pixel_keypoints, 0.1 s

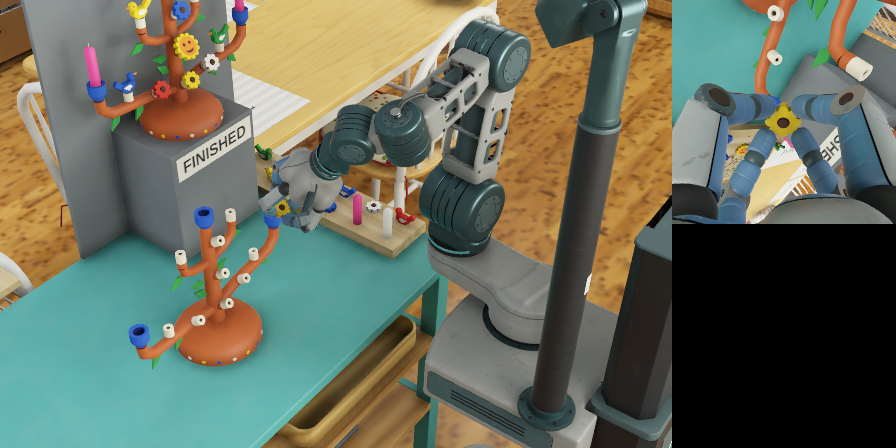R -91 -32 1653, -46 39 79, -44 -88 18, 27, tips 0 -23 157, 22 0 158, 0 23 157, -24 0 157. Base. Camera 2072, -1 -79 -62

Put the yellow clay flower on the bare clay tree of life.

R476465490444516489438490488t500506498i487499494m499488494r513499494 B500500500
